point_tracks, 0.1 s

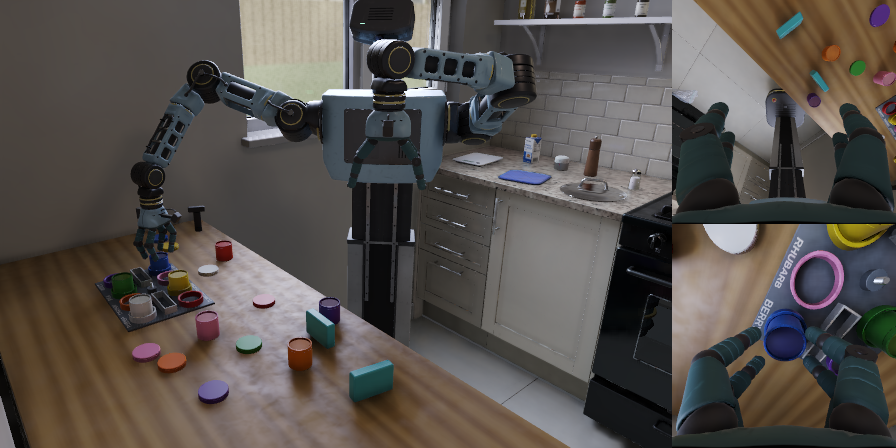R -502 76 1449, -1 93 36, -38 33 -86, 45, tips 19 -31 131, 19 30 131, -19 30 131, -19 -30 131. L 98 -85 990, 1 94 35, -99 -3 11, 112, tips 19 66 131, 19 -66 131, -19 -66 131, -19 66 131. Base. Camera 648, 0 -94 -35
0: (151.6, 209.9, 1.406)
1: (164.5, 245.9, 1.477)
2: (148.7, 254.5, 1.421)
3: (0.019, -0.031, 0.131)
4: (0.019, 0.030, 0.131)
5: (-0.019, 0.030, 0.131)
6: (-0.019, -0.030, 0.131)
10: (387.6, 115.6, 0.948)
11: (351.6, 177.7, 0.997)
12: (420.4, 179.4, 0.983)
13: (0.019, 0.066, 0.131)
14: (0.019, -0.066, 0.131)
15: (-0.019, -0.066, 0.131)
16: (-0.019, 0.066, 0.131)
base: (0.000, 0.000, 0.000)

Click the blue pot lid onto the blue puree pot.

0: (150.9, 198.7, 1.437)
1: (166.9, 233.1, 1.518)
2: (144.7, 243.9, 1.443)
3: (0.019, -0.042, 0.131)
4: (0.019, 0.042, 0.131)
5: (-0.019, 0.042, 0.131)
6: (-0.019, -0.043, 0.131)
10: (387.9, 115.4, 0.948)
11: (351.8, 177.5, 0.998)
12: (420.6, 179.3, 0.983)
